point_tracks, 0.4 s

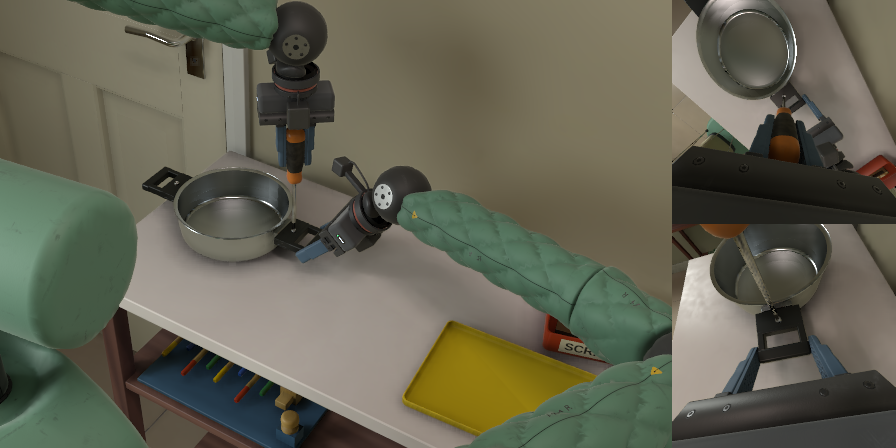R -32 30 1444, -62 35 70, 49 -53 70, 66. L -64 -105 1363, -4 78 62, 99 -6 14, 28. Base. Camera 972, 4 -78 -62
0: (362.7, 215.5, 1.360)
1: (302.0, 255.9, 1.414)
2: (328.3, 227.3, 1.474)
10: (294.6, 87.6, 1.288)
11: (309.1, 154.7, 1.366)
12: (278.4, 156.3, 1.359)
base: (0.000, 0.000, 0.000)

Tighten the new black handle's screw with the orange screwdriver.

0: (362.7, 216.2, 1.361)
1: (303.4, 254.4, 1.418)
2: (326.7, 229.1, 1.471)
10: (295.3, 88.5, 1.288)
11: (298.6, 153.4, 1.369)
12: (289.7, 158.7, 1.357)
